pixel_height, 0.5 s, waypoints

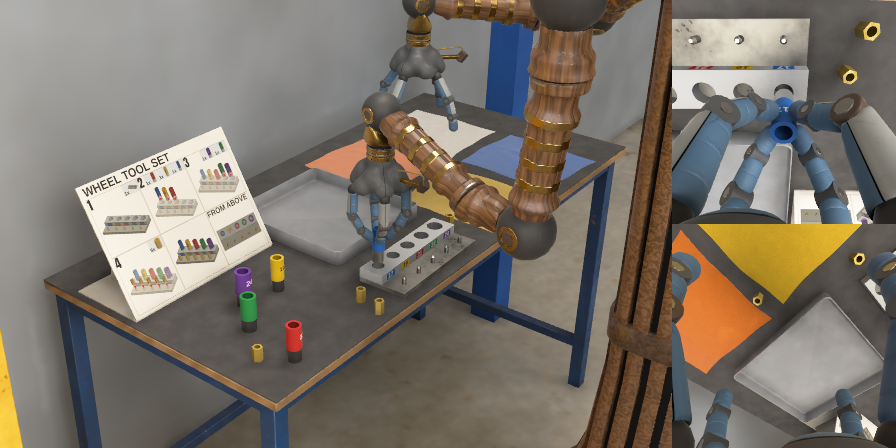R 193 928 2306, 0 100 0, -63 0 -78, 195, tips 0 -110 179, 109 0 179, 0 109 179, -109 0 179. L 90 1047 1918, 0 100 0, 13 0 -99, 20, tips 0 20 179, 20 0 179, 0 -20 178, -19 0 178. Base. Camera 1166, 0 47 88, 100 0 0

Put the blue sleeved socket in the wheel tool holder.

R415113239500500500500 L378238102500500500486t500482490i473500484m500525485r525501485 B500500500
